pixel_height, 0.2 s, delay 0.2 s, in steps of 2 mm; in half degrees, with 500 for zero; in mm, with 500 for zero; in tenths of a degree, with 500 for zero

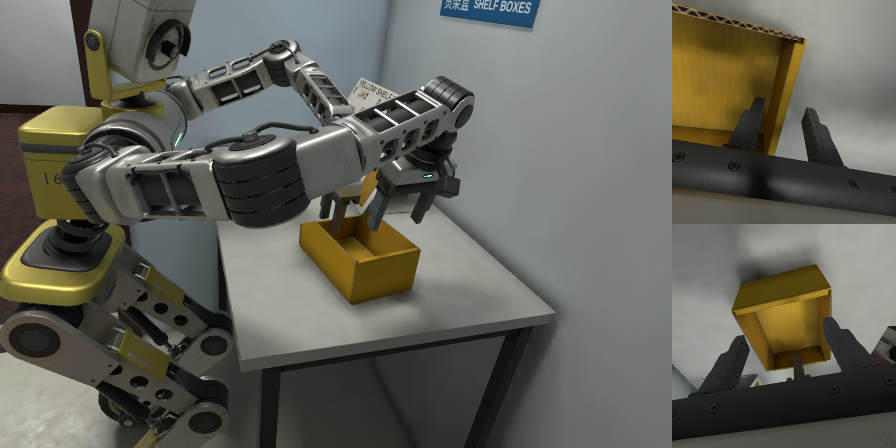R 136 314 649, -13 97 23, -87 0 -49, 80. L 33 425 838, -7 99 12, -48 -14 86, 42. Base. Camera 1257, 5 46 89, 99 -11 0

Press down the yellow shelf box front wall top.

R395218471500500500500 L326211423500500500500 B500500500
